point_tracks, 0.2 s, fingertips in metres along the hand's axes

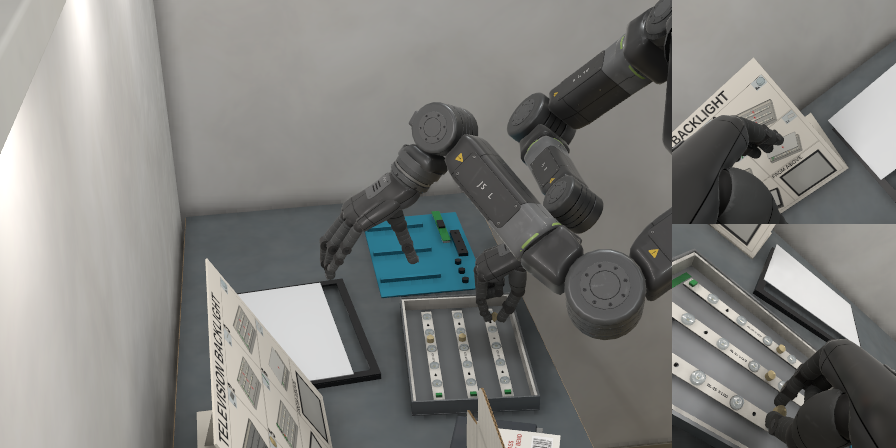R 259 146 1816, -2 87 49, -100 -2 -2, 0, tips 17 38 124, 16 59 126, 6 45 63, -10 43 56, -22 42 51. L 50 51 1581, 5 89 46, 99 -9 5, 96, tips 15 12 123, 21 -106 124, 4 -106 125, -13 -107 122, -28 -104 102. Base. Camera 1827, -5 -89 -46
0: (501.6, 249.1, 1.757)
1: (500.8, 313.1, 1.816)
2: (488.5, 312.9, 1.815)
3 thumb: (0.017, 0.038, 0.124)
4 index: (0.016, 0.059, 0.126)
5 middle: (0.006, 0.045, 0.063)
6 ring: (-0.010, 0.043, 0.056)
7 little: (-0.022, 0.042, 0.051)
10: (366.8, 182.0, 1.526)
11: (410.8, 255.2, 1.584)
12: (329.2, 262.4, 1.578)
13 thumb: (0.015, 0.012, 0.123)
14 index: (0.021, -0.106, 0.124)
15 middle: (0.004, -0.106, 0.125)
16 ring: (-0.013, -0.107, 0.122)
17 little: (-0.028, -0.104, 0.102)
base: (0.000, 0.000, 0.000)

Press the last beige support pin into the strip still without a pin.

0: (495.3, 223.2, 1.788)
1: (495.0, 286.9, 1.846)
2: (482.6, 286.9, 1.846)
3 thumb: (0.017, 0.044, 0.122)
4 index: (0.017, 0.050, 0.123)
10: (366.7, 182.3, 1.526)
11: (410.7, 255.5, 1.584)
12: (329.1, 262.7, 1.578)
